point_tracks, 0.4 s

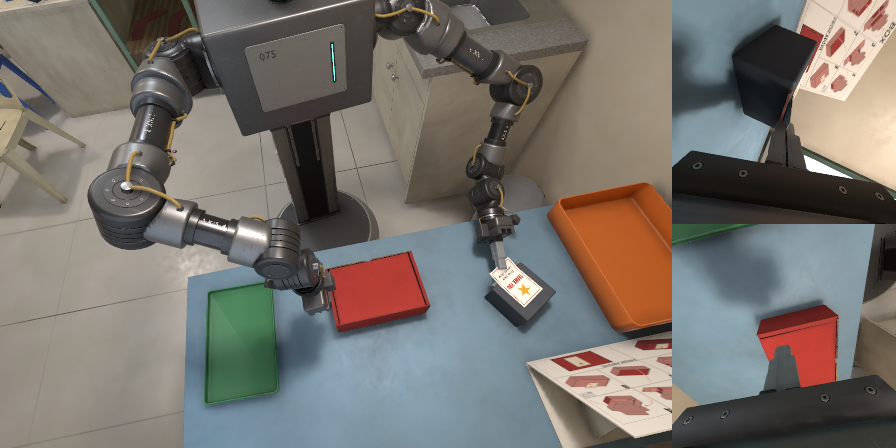R -23 176 817, 26 44 86, -19 -85 49, 0. L 441 110 910, 6 95 -30, 11 -30 -95, 0. Base. Camera 1717, -6 -49 -87
0: (309.1, 281.9, 0.714)
1: (326.0, 300.2, 0.812)
2: (324.5, 292.2, 0.822)
10: (491.1, 221.6, 0.946)
11: (501.9, 263.5, 0.901)
12: (497.7, 264.9, 0.920)
base: (0.000, 0.000, 0.000)

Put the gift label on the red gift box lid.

0: (309.1, 281.8, 0.714)
1: (326.0, 300.1, 0.812)
2: (324.5, 292.1, 0.822)
10: (493.6, 207.8, 0.898)
11: (505.3, 251.4, 0.853)
12: (500.8, 253.1, 0.872)
